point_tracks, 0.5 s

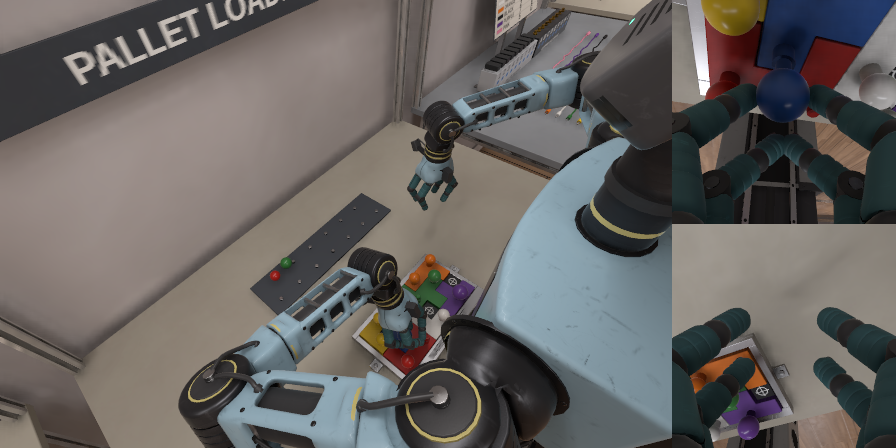R 241 -69 877, 9 64 76, 89 -39 23, 40, tips 19 -28 131, 19 28 131, -19 28 131, -19 -28 131. L 162 237 724, 44 72 53, 48 -69 54, 26, tips 18 20 131, 19 -22 131, -19 -5 130, -19 6 130. Base. Camera 1651, -8 -64 -76
0: (435.4, 159.3, 0.786)
1: (419.3, 200.4, 0.871)
2: (438.6, 191.8, 0.884)
3: (0.019, -0.028, 0.131)
4: (0.019, 0.028, 0.131)
5: (-0.019, 0.028, 0.131)
6: (-0.019, -0.028, 0.131)
10: (391.5, 301.3, 0.660)
11: (415.5, 325.7, 0.736)
12: (407.7, 344.7, 0.712)
13: (0.018, 0.020, 0.131)
14: (0.019, -0.022, 0.131)
15: (-0.019, -0.005, 0.130)
16: (-0.019, 0.006, 0.130)
base: (0.000, 0.000, 0.000)

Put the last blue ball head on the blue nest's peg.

0: (435.5, 159.3, 0.786)
1: (419.3, 200.4, 0.870)
2: (438.6, 191.8, 0.884)
10: (391.3, 303.8, 0.669)
11: (413.9, 330.7, 0.741)
12: (408.6, 343.5, 0.724)
13: (0.018, 0.011, 0.128)
14: (0.019, -0.006, 0.125)
15: (-0.019, 0.007, 0.124)
16: (-0.019, -0.006, 0.125)
